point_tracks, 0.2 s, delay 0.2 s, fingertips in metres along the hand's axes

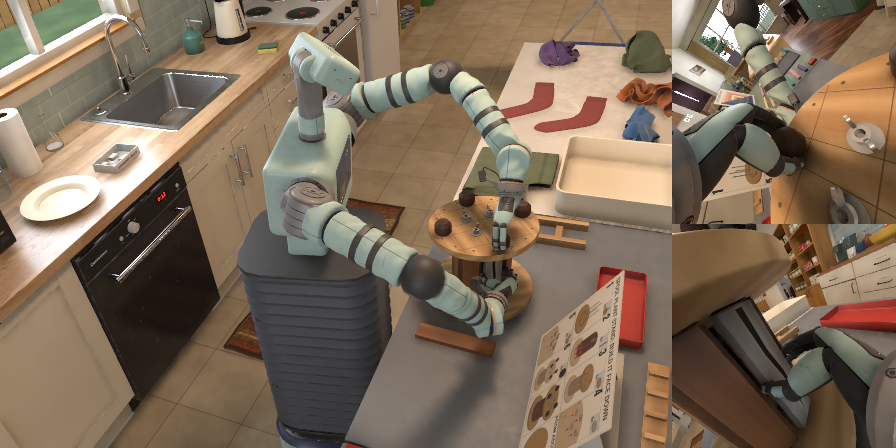R 409 129 1612, -19 -33 92, 97 -22 11, 40, tips 15 13 104, 19 65 105, 4 65 105. L 402 42 1511, 13 83 54, 36 -55 76, 35, tips 12 -15 104, 18 -63 105, 3 -62 105. Base. Camera 1234, -11 -79 -60
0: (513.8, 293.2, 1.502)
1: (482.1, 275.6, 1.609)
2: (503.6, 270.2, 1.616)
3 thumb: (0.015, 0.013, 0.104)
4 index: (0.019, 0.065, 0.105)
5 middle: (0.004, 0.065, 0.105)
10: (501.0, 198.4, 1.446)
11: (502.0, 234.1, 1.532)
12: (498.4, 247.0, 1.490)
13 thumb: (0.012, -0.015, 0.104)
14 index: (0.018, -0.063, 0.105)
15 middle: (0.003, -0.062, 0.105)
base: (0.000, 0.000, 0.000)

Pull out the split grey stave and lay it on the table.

0: (517.5, 307.3, 1.498)
1: (487.7, 281.2, 1.597)
2: (504.1, 277.1, 1.602)
3 thumb: (0.014, 0.052, 0.090)
4 index: (0.017, 0.039, 0.097)
5 middle: (0.004, 0.051, 0.101)
10: (501.3, 198.1, 1.446)
11: (501.7, 235.5, 1.526)
12: (499.1, 245.0, 1.496)
13 thumb: (0.015, -0.033, 0.100)
14 index: (0.018, -0.051, 0.102)
15 middle: (0.003, -0.056, 0.103)
